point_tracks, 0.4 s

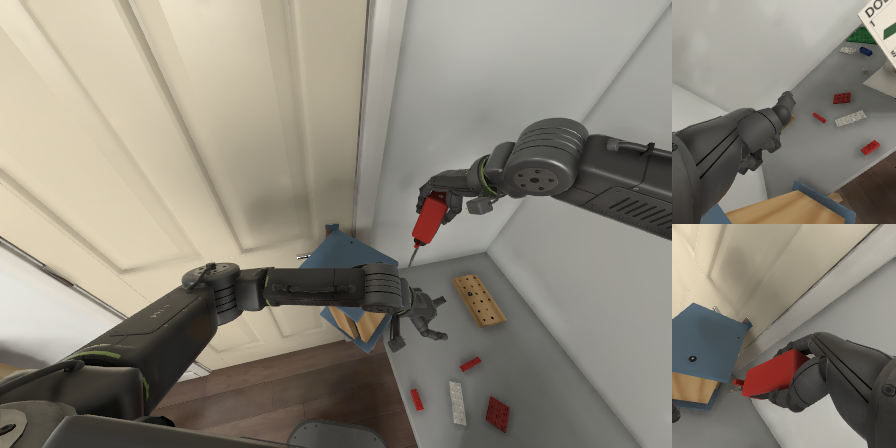R 194 -21 475, 3 65 76, -51 -64 58, 37, tips 10 19 104, 27 65 108, 8 72 108, -12 58 104, -23 56 92. L 171 221 539, 0 68 73, -98 16 -14, 0, tips 62 -73 57, 18 -35 53, -1 -75 65, -8 -31 49, -17 -31 46. Base. Camera 1599, 0 -68 -73
0: (455.1, 160.4, 0.384)
1: (445.5, 221.7, 0.458)
2: (423.7, 203.7, 0.491)
3: (0.010, 0.019, 0.104)
4: (0.027, 0.065, 0.108)
5: (0.008, 0.072, 0.108)
6: (-0.012, 0.058, 0.104)
7: (-0.023, 0.056, 0.092)
10: (427.1, 298.0, 0.451)
11: (407.9, 323.5, 0.538)
12: (416.3, 321.5, 0.541)
13: (0.062, -0.073, 0.057)
14: (0.018, -0.035, 0.053)
15: (-0.001, -0.075, 0.065)
16: (-0.008, -0.031, 0.049)
17: (-0.017, -0.031, 0.046)
base: (0.000, 0.000, 0.000)

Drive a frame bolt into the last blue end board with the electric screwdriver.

0: (467.4, 158.2, 0.385)
1: (452.7, 217.3, 0.464)
2: (436.1, 204.0, 0.488)
3: (0.014, 0.051, 0.092)
4: (0.025, 0.054, 0.107)
5: (0.006, 0.049, 0.102)
6: (-0.012, 0.056, 0.104)
10: (428.0, 296.2, 0.445)
11: (408.5, 322.2, 0.531)
12: (417.0, 320.2, 0.534)
14: (0.018, -0.035, 0.054)
15: (-0.001, -0.075, 0.064)
16: (-0.009, -0.031, 0.049)
